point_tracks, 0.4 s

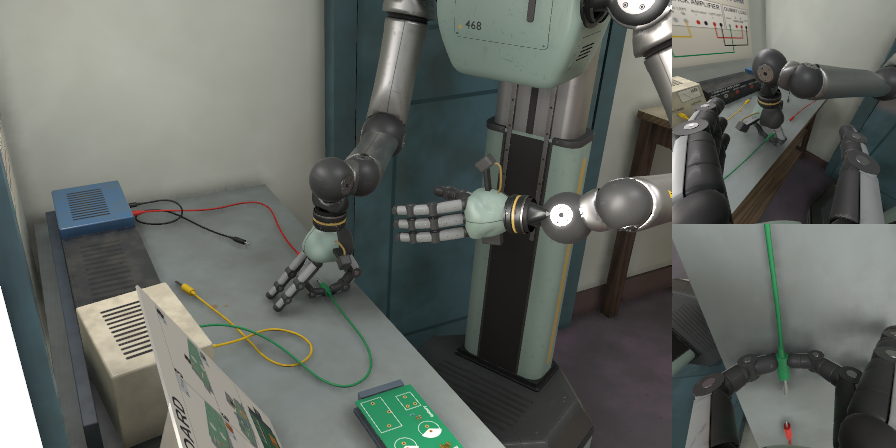R -18 133 1265, -4 90 44, -92 14 -38, 6, tips 0 -15 127, 23 103 129, 0 10 129, -23 101 131. L 146 -28 1124, -84 -8 54, 53 -38 76, 126, tips 0 76 145, 23 -74 147, 0 -74 147, -23 -74 147. Base. Camera 691, 0 -89 -45
0: (327.8, 237.1, 1.213)
1: (331.9, 292.9, 1.270)
2: (318.9, 295.4, 1.260)
3: (0.000, -0.015, 0.127)
4: (0.023, 0.103, 0.129)
5: (0.000, 0.010, 0.129)
6: (-0.023, 0.101, 0.131)
10: (492.4, 211.3, 1.059)
11: (440.8, 190.7, 1.179)
12: (403.0, 222.7, 1.068)
13: (0.000, 0.076, 0.145)
14: (0.023, -0.074, 0.147)
15: (0.000, -0.074, 0.147)
16: (-0.023, -0.074, 0.147)
base: (0.000, 0.000, 0.000)

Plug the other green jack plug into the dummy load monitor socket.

0: (326.8, 225.3, 1.207)
1: (328.6, 282.6, 1.262)
2: (318.8, 284.4, 1.254)
3: (0.000, 0.001, 0.117)
5: (0.000, -0.014, 0.112)
6: (-0.023, 0.103, 0.128)
10: (492.5, 211.3, 1.059)
11: (440.8, 190.7, 1.179)
12: (403.1, 222.7, 1.068)
